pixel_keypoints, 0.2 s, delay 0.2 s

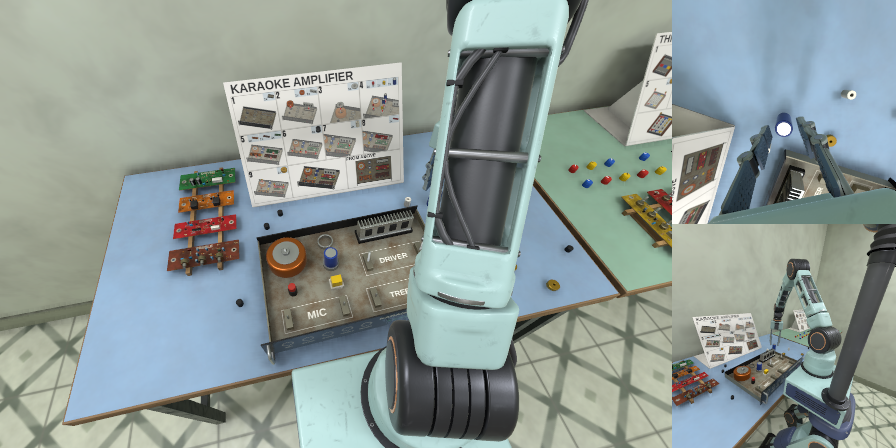R 257 -91 780, 0 59 81, 75 54 -39, 46. Base. Camera 644, 0 -59 -81

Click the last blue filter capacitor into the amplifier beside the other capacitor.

R612398520588442518610461518 B500500500
